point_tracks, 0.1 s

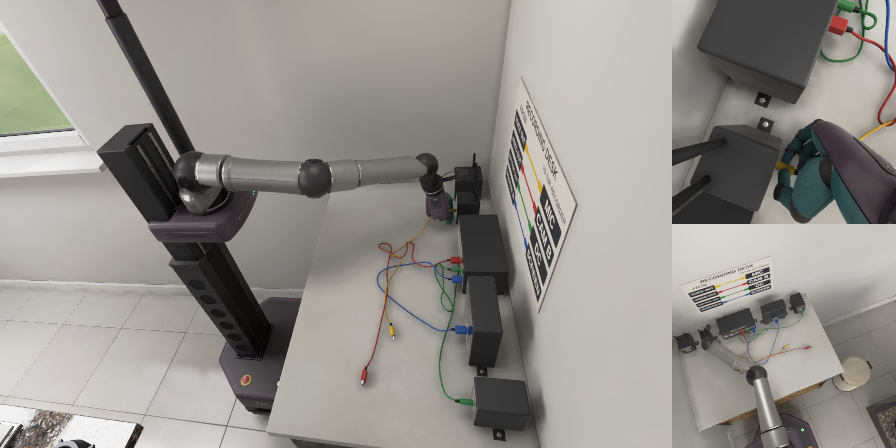R 390 -44 1241, 57 7 82, -4 100 -6, 0, tips 16 36 106, 18 56 109, 6 45 62, -10 43 56, -22 42 51. Base. Camera 911, -18 -71 -68
0: (438.5, 206.1, 1.143)
1: (450.8, 206.9, 1.242)
2: (450.7, 212.8, 1.241)
3: (0.016, 0.036, 0.106)
4: (0.018, 0.056, 0.109)
5: (0.006, 0.045, 0.062)
6: (-0.010, 0.043, 0.056)
7: (-0.022, 0.042, 0.051)
base: (0.000, 0.000, 0.000)

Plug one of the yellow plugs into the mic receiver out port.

0: (438.7, 205.7, 1.143)
1: (451.1, 205.8, 1.241)
2: (450.9, 213.1, 1.240)
3: (0.016, 0.032, 0.106)
4: (0.018, 0.060, 0.109)
5: (0.006, 0.046, 0.062)
6: (-0.011, 0.044, 0.055)
7: (-0.021, 0.042, 0.051)
